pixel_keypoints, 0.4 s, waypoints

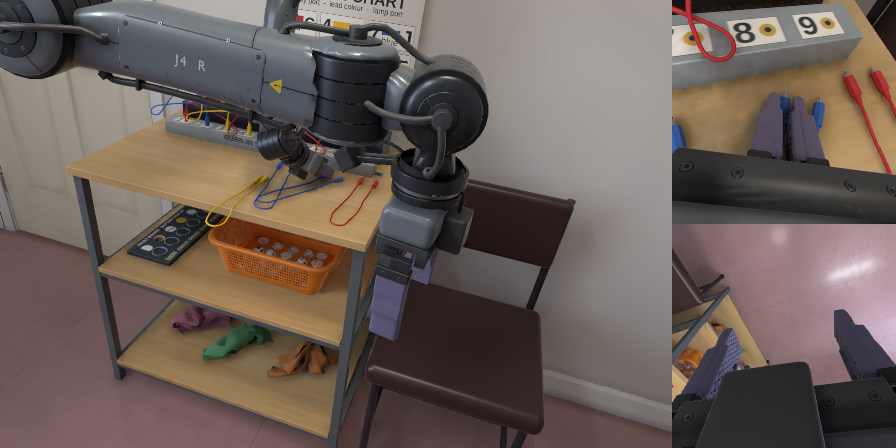R 71 76 524, -9 85 52, -45 43 -78, 94. L -25 -134 1258, 51 22 83, 73 41 -55, 11. Base. Camera 564, 9 -85 -52

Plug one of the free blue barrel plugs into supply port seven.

L466351485489390491485382486
